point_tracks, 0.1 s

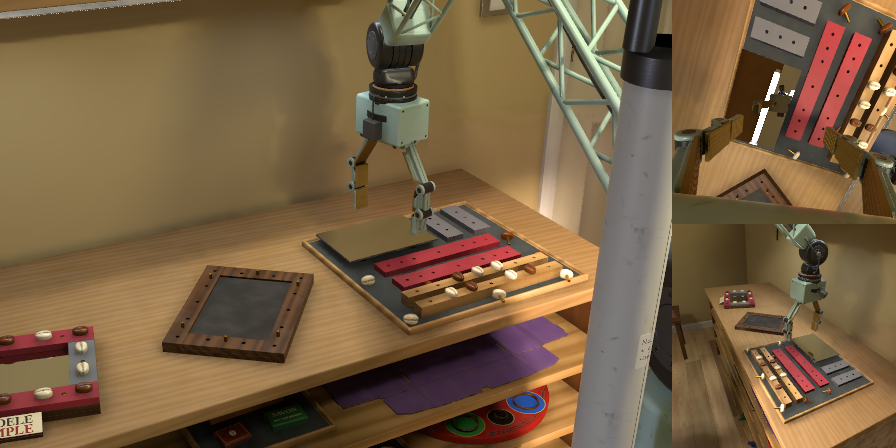R 103 -17 1880, -1 91 40, 66 31 -69, 150. Camera 1681, 1 -90 -43
0: (389.7, 156.5, 1.831)
1: (358.2, 201.6, 1.938)
2: (418.8, 228.2, 1.822)

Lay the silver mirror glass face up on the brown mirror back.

0: (384.2, 160.9, 1.878)
1: (358.1, 201.8, 1.993)
2: (408.2, 232.4, 1.866)
